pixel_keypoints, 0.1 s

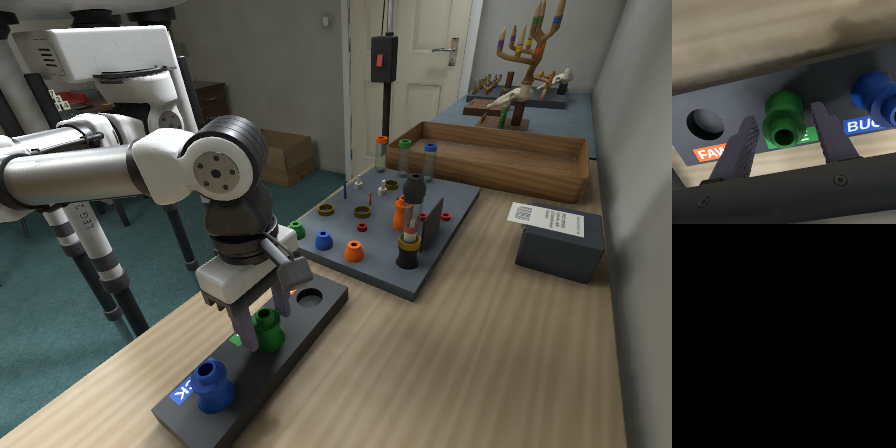R -90 128 413, 4 85 53, -53 47 -70, 52. Camera 387, -4 -84 -54

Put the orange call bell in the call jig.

R412527490448613492409670491
